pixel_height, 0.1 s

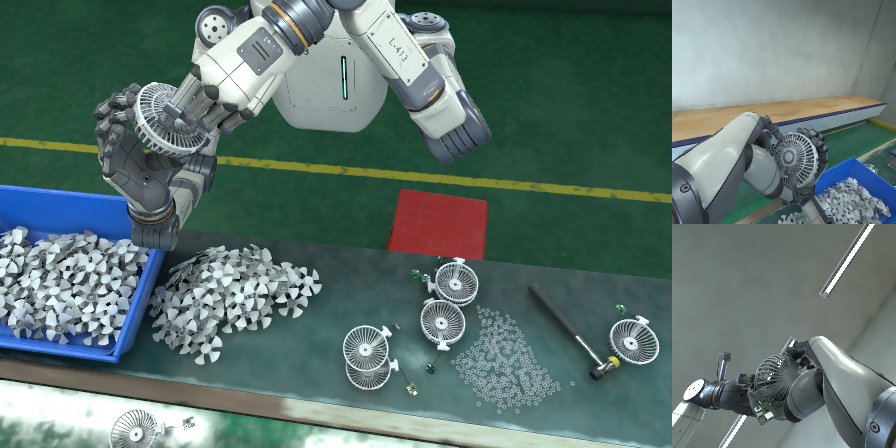R -220 428 401, 77 -64 2, -64 -76 10, 78, tips 15 2 125, 21 95 125, 4 95 125, -13 89 122, -28 91 108. L -196 403 400, -75 66 -1, 26 31 91, 39, tips 15 -10 116, 15 -84 118, 6 -43 74, -10 -41 66, -22 -40 59. Camera 1006, -4 86 51, 100 5 0

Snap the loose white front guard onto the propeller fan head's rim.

R167121579500500500485t501554487i498468498m501481498r502492500l500501500 L181106603500500500499t500498497i500499500m500499499r500500500l500500499
